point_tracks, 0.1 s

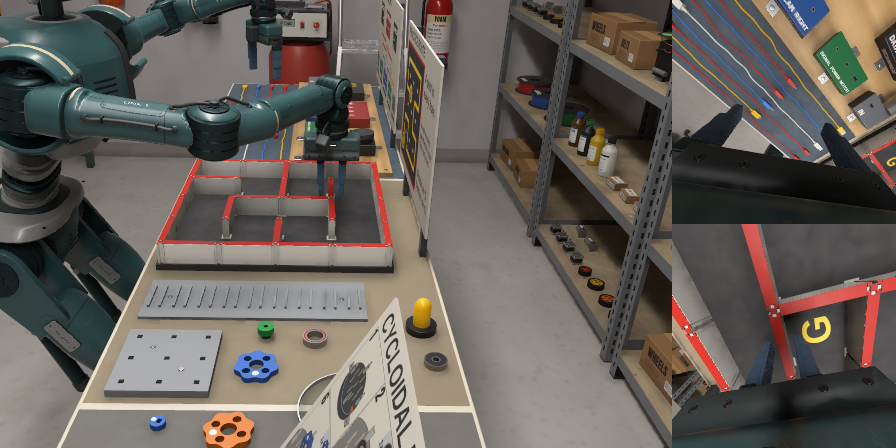R -10 -72 1377, -2 89 45, -100 -1 -3, 29. L -187 -406 1724, -3 89 45, 59 38 -71, 110. Base. Camera 1448, 3 -89 -45
0: (331.2, 134.1, 1.323)
1: (341.7, 188.8, 1.378)
2: (318.4, 188.5, 1.377)
10: (262.8, 21.3, 1.670)
11: (276.8, 73.7, 1.678)
12: (251.4, 63.4, 1.771)
base: (0.000, 0.000, 0.000)

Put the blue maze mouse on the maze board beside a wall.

0: (330.6, 122.3, 1.307)
1: (341.3, 178.2, 1.362)
2: (317.6, 177.8, 1.361)
10: (262.7, 21.2, 1.670)
11: (276.7, 73.7, 1.678)
12: (251.4, 63.3, 1.771)
